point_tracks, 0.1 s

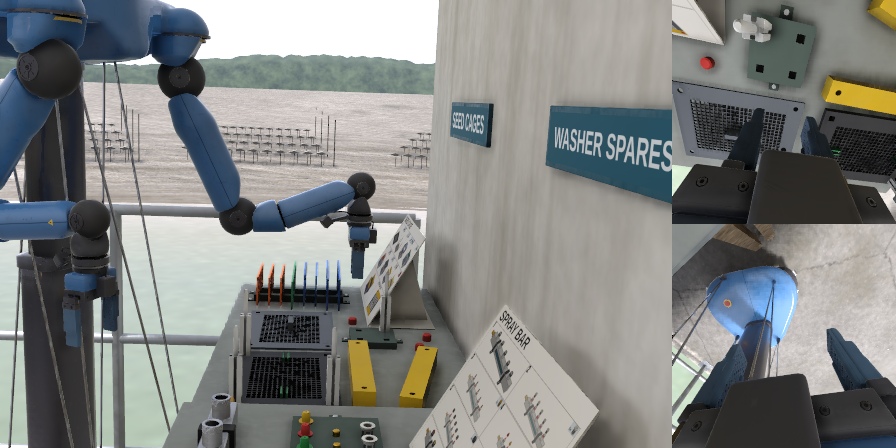R -474 210 1398, -3 98 17, -37 15 -92, 94. L 55 124 1873, -4 98 17, 3 17 -98, 44. Base. Camera 1459, 4 -98 -17
0: (90.1, 270.8, 1.377)
1: (110.9, 322.8, 1.450)
2: (70.8, 339.5, 1.346)
10: (358.1, 225.2, 1.852)
11: (356.7, 273.5, 1.841)
12: (355.3, 267.7, 1.904)
base: (0.000, 0.000, 0.000)

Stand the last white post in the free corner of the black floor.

0: (90.2, 270.9, 1.377)
1: (110.9, 322.8, 1.450)
2: (70.8, 339.5, 1.346)
10: (373.8, 222.6, 1.881)
11: (372.5, 270.1, 1.870)
12: (370.8, 264.5, 1.933)
